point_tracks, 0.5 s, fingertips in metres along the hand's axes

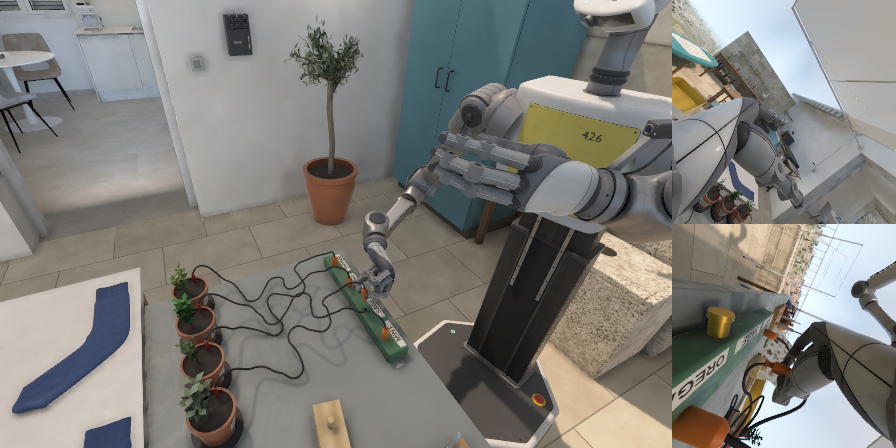R 70 185 911, -65 62 -44, 74 37 -57, 3, tips 18 38 121, 19 64 122, 7 49 67, -11 47 60. L 168 -104 435, -71 -51 49, 68 -28 68, 104, tips 9 10 133, 25 -112 135, 7 -113 135, -11 -113 131. Base. Camera 777, 2 -82 -58
0: (388.3, 262.9, 0.964)
1: (358.5, 291.3, 0.918)
2: (365.1, 295.5, 0.905)
3 thumb: (0.018, 0.038, 0.121)
4 index: (0.019, 0.064, 0.122)
5 middle: (0.007, 0.049, 0.067)
6 ring: (-0.011, 0.047, 0.060)
10: (567.8, 183.3, 0.375)
11: (487.3, 135.0, 0.477)
12: (446.1, 146.4, 0.393)
13 thumb: (0.009, 0.010, 0.133)
14 index: (0.025, -0.112, 0.135)
15 middle: (0.007, -0.113, 0.135)
16 ring: (-0.011, -0.113, 0.131)
base: (0.000, 0.000, 0.000)

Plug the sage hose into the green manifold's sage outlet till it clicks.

0: (389.9, 271.3, 0.989)
1: (360.6, 296.5, 0.932)
2: (366.4, 300.3, 0.921)
3 thumb: (0.019, 0.060, 0.112)
4 index: (0.024, 0.042, 0.109)
5 middle: (0.007, 0.049, 0.066)
6 ring: (-0.011, 0.048, 0.059)
10: (567.4, 184.5, 0.375)
11: (486.8, 135.8, 0.476)
12: (445.5, 147.4, 0.392)
